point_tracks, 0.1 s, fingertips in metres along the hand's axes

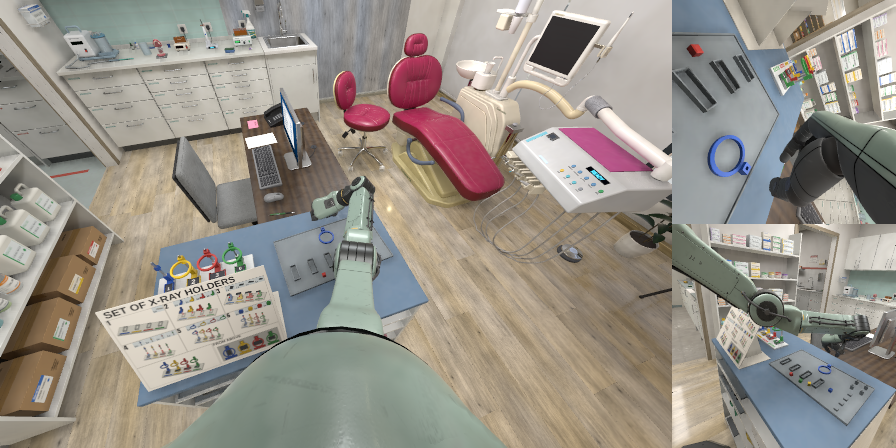R -61 -31 1027, -20 20 96, -94 24 -24, 15, tips 19 32 149, 20 80 150, 8 52 89, -14 48 80. Base. Camera 871, 0 -64 -77
0: (325.1, 208.7, 0.911)
1: (324.6, 214.9, 1.031)
2: (316.8, 216.8, 1.022)
3 thumb: (0.019, 0.032, 0.149)
4 index: (0.020, 0.080, 0.150)
5 middle: (0.008, 0.052, 0.089)
6 ring: (-0.014, 0.048, 0.080)
base: (0.000, 0.000, 0.000)

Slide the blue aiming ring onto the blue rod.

0: (325.2, 212.1, 0.926)
1: (324.7, 217.8, 1.046)
2: (317.1, 219.7, 1.037)
4 index: (0.020, 0.081, 0.150)
5 middle: (0.008, 0.053, 0.090)
